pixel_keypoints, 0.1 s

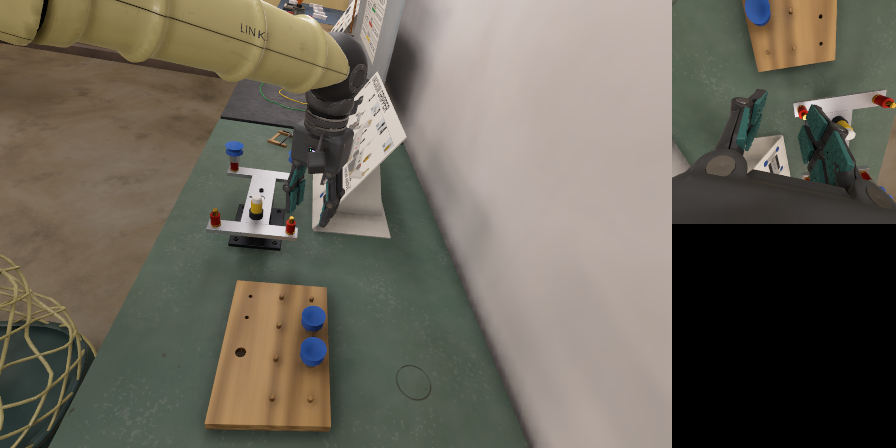R -42 -33 615, -18 76 62, -91 -37 19, 52. Camera 1390, 17 -76 -62

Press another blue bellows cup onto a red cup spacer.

R490420449498524454459500455
